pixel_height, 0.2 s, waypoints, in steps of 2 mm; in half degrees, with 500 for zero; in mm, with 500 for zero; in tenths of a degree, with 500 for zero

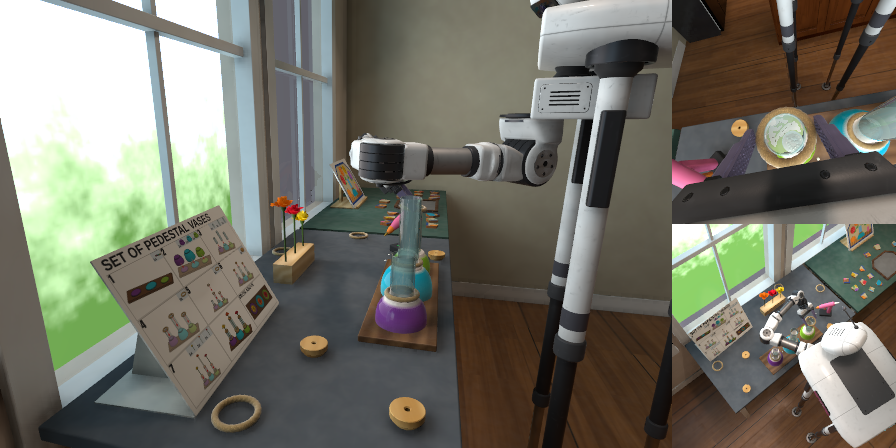R 231 247 1161, 64 75 -13, -21 0 -98, 80. Base. Camera 1255, 0 26 97, 100 0 0

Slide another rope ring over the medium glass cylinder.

R411218481500500499495 B500501500
